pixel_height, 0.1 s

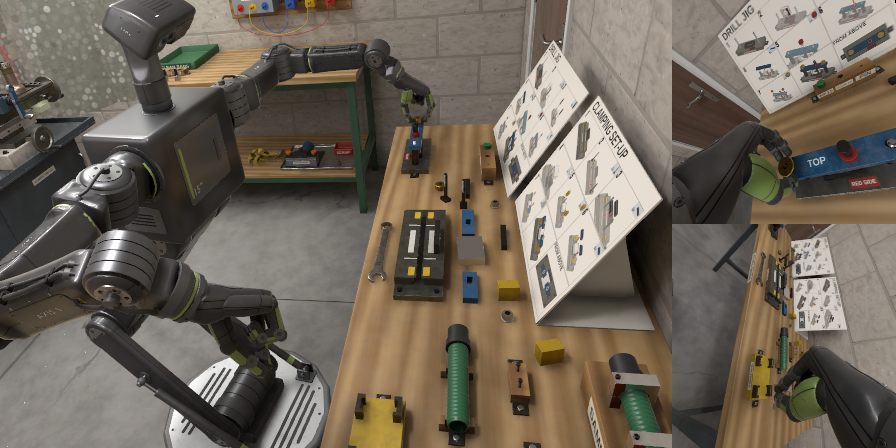R -150 502 464, 27 91 -30, 69 4 73, 0, tips 14 38 123, 19 48 125, 6 44 68, -10 41 60, -22 40 55. L 171 606 1465, -1 100 -1, -99 -1 -10, 28, tips 16 -26 124, 24 -69 125, 6 -69 125, -9 -41 59, -22 -41 53. Base. Camera 703, -6 54 84, 99 12 0

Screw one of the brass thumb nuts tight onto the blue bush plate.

R264362202500500500500t501503499i500503500m500500500r500500500l501500501 L416117098501452501499t499499500i500502500m500502500r500501504l501500504 B500500500
